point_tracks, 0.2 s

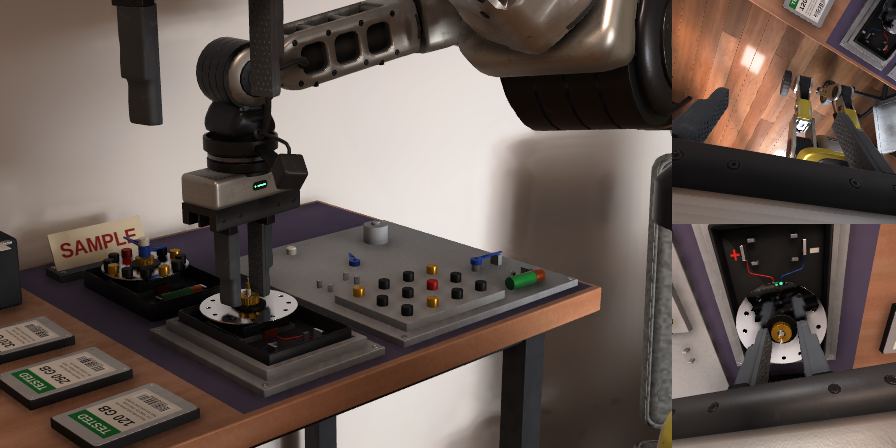R -88 62 1070, 1 96 28, -66 22 -72, 28. L -85 -89 738, 1 96 29, 57 -24 79, 110. Base. Camera 1266, -1 -96 -28
0: (240.4, 166.1, 1.036)
1: (261.8, 280.5, 1.087)
2: (226.0, 293.4, 1.053)
10: (200.6, -96.9, 0.704)
11: (268.6, 77.2, 0.789)
12: (139.1, 105.4, 0.687)
base: (0.000, 0.000, 0.000)

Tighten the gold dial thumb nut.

0: (240.2, 166.2, 1.036)
1: (251.7, 278.9, 1.092)
2: (236.1, 295.3, 1.047)
